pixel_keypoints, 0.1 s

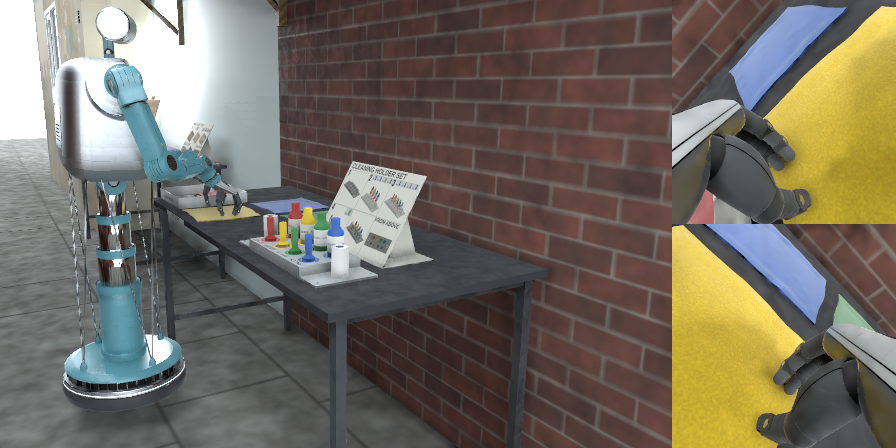R -435 -48 2498, 0 98 22, 89 -10 44, 33, tips 15 23 124, 21 71 125, 4 71 126. L -525 -87 2671, 0 98 22, -89 10 -45, 32, tips 15 -23 124, 21 -71 125, 4 -71 126. Base. Camera 532, 0 -98 -22

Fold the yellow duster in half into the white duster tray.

R391438500t500500500i500500500m500500500 L377428500372470499385468501t500500500i500500499m500500500
